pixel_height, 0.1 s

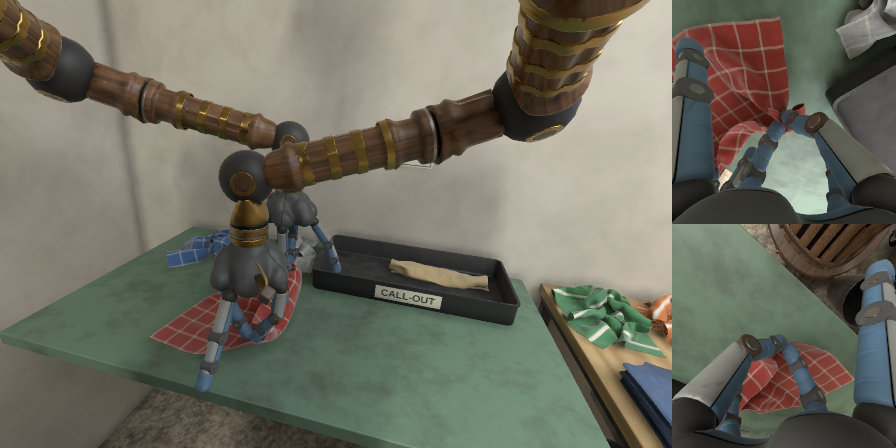R -126 407 489, 0 100 -1, -94 0 34, 0, tips 0 -8 179, 128 0 172, -1 10 181, -116 0 177. L -92 380 708, -1 100 0, 11 0 99, 0, tips 0 9 181, 127 0 172, 0 -11 179, -115 0 177. Base. Camera 485, 2 36 93, 100 -6 0

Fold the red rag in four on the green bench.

R268339069500500500501t500511494i501500500m501481488r500500500 L298265099500499499500t500486491i503500497m500516491r500500500 B500500500
